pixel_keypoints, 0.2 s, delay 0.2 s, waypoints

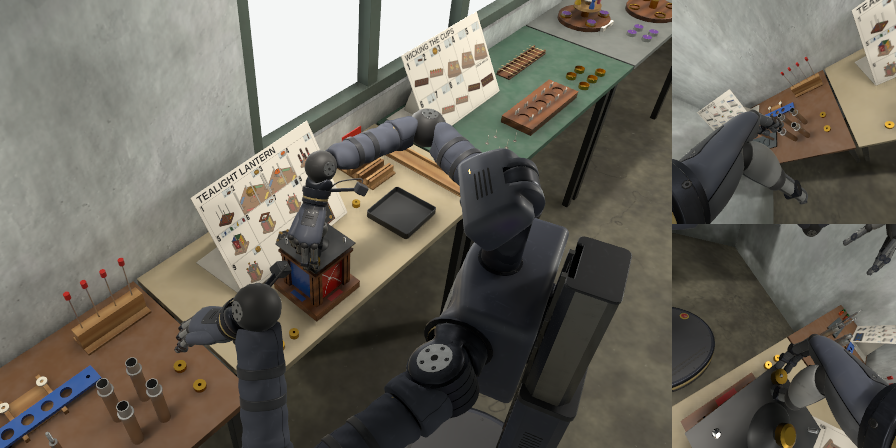R -50 82 1481, 0 71 70, -29 67 -68, 25, tips 16 26 125, 24 66 126, 7 66 126, -10 43 55, -22 42 51. L -204 221 1116, 0 71 70, 90 31 -32, 96, tips 15 12 123, 21 -106 124, 4 -106 125, -13 -107 122, -28 -104 102. Base. Camera 1287, 0 -71 -70

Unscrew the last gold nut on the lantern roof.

R477497500487545497469558503t500499500i500502500m500502500r500497505l501498504 L376622500413702500358666500 B500500500
